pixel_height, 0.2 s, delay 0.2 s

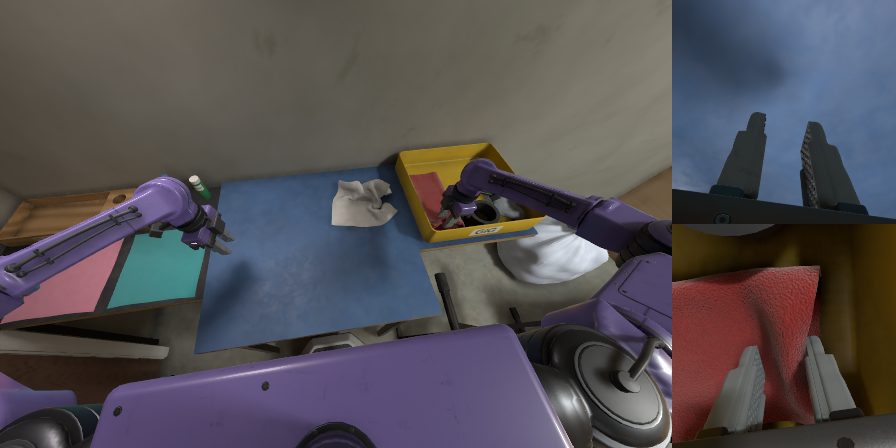R 371 633 417, 0 100 0, 14 0 -99, 33. L -302 553 279, 17 98 2, -5 -1 100, 30. Base. Head -8 58. Camera 672, 0 85 53, 100 0 0

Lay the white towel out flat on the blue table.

R448210095500500500508 L258233111499504499500 B500500500
